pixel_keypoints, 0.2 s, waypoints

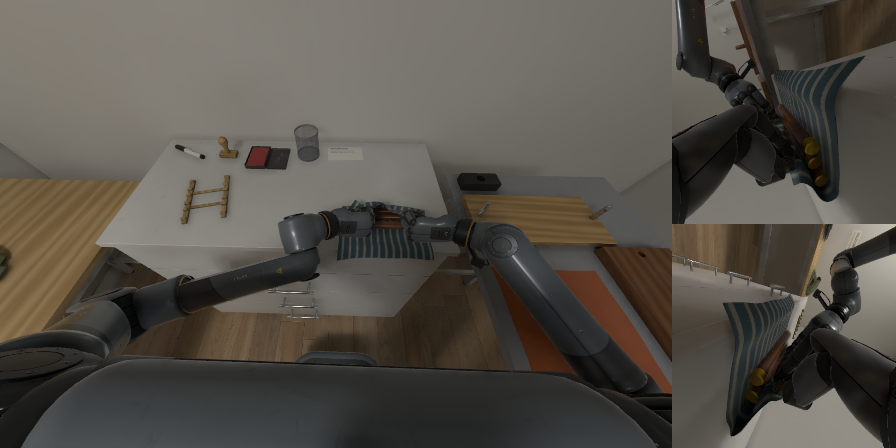R 197 -18 612, -22 -47 85, -97 23 -13, 0, tips 17 32 122, 23 45 123, 6 42 121, -14 42 56. L 72 -29 616, 28 -46 84, -95 -27 17, 0, tips 17 -32 122, 23 -47 124, 6 -42 121, -14 -42 56. Base. Head 2 55. Camera 1395, 0 -57 -82

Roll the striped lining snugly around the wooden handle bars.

Rt503524491i499488495m500493495r500500500 Lt501492498i500494501m500490501r500501503
